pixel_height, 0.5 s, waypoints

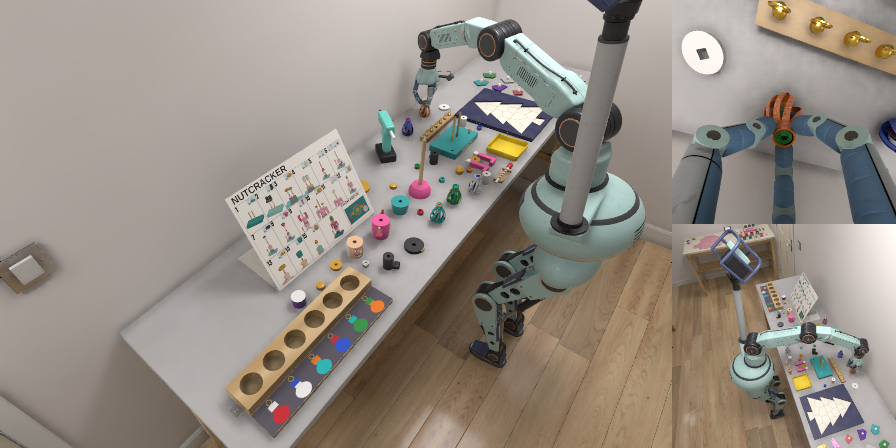R 315 899 1620, 0 100 -1, -78 0 -62, 18, tips 0 -17 146, 15 8 147, -14 8 146. Base. Camera 970, -4 70 71, 100 6 0

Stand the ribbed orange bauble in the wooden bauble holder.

R425095096500500500485t500502500i498499499m502499499 B500500500
